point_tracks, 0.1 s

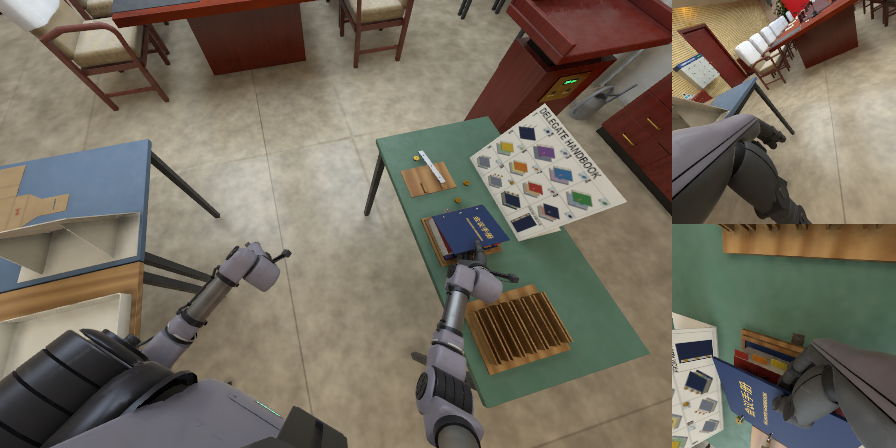R 501 71 829, 27 -84 47, 17 52 83, 0, tips 16 37 123, 21 50 124, 5 49 124, -11 48 122, -28 47 109. L -249 119 821, 4 34 94, 72 64 -26, 96, tips 15 12 123, 26 -105 124, 5 -106 125, -16 -106 122, -40 -102 103. Base. Camera 878, 0 -39 -92
0: (475.5, 274.6, 0.772)
1: (476.1, 241.6, 0.821)
2: (474.2, 244.2, 0.837)
3: (0.016, 0.037, 0.123)
4: (0.021, 0.050, 0.124)
5: (0.005, 0.049, 0.124)
6: (-0.011, 0.048, 0.122)
7: (-0.028, 0.047, 0.109)
10: (251.9, 248.7, 0.708)
11: (275.4, 268.0, 0.805)
12: (254.4, 245.7, 0.836)
13: (0.015, 0.012, 0.123)
14: (0.026, -0.105, 0.124)
15: (0.005, -0.106, 0.125)
16: (-0.016, -0.106, 0.122)
17: (-0.040, -0.102, 0.103)
base: (0.000, 0.000, 0.000)

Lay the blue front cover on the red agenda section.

0: (475.5, 274.7, 0.774)
1: (476.1, 241.8, 0.822)
2: (474.2, 244.3, 0.839)
3: (0.021, 0.075, 0.103)
4: (0.019, 0.027, 0.111)
5: (0.005, 0.041, 0.119)
6: (-0.011, 0.043, 0.120)
7: (-0.029, 0.047, 0.109)
10: (251.9, 248.8, 0.708)
11: (275.4, 268.1, 0.805)
12: (254.4, 245.7, 0.836)
